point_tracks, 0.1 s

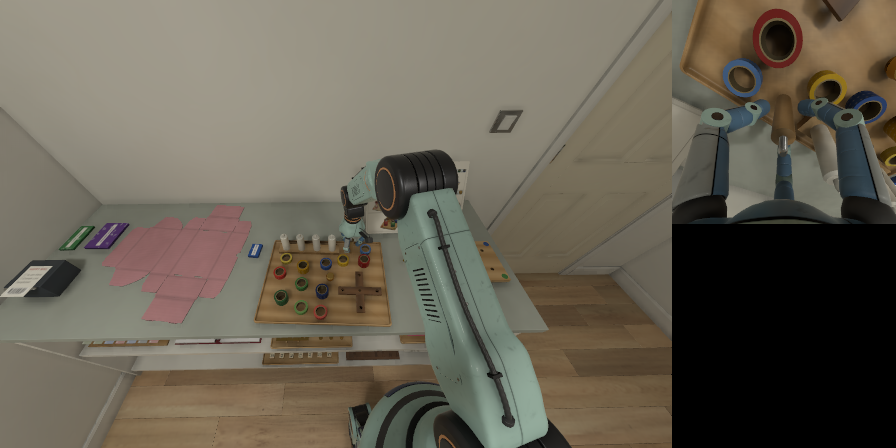R 58 80 890, 0 67 74, -99 10 -9, 37, tips 0 -27 147, 23 13 147, -23 13 147. Base. Head -8 48. Camera 766, 0 -67 -74
0: (351.2, 222.9, 0.801)
1: (356.7, 242.5, 0.892)
2: (342.5, 244.0, 0.887)
3: (0.000, -0.027, 0.147)
4: (0.023, 0.013, 0.147)
5: (-0.023, 0.013, 0.147)
base: (0.000, 0.000, 0.000)
head: (-0.132, 0.832)

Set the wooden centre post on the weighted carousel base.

0: (351.2, 223.3, 0.802)
1: (356.6, 242.8, 0.894)
2: (342.6, 244.3, 0.889)
3: (0.000, -0.025, 0.147)
4: (0.022, 0.013, 0.147)
5: (-0.022, 0.013, 0.147)
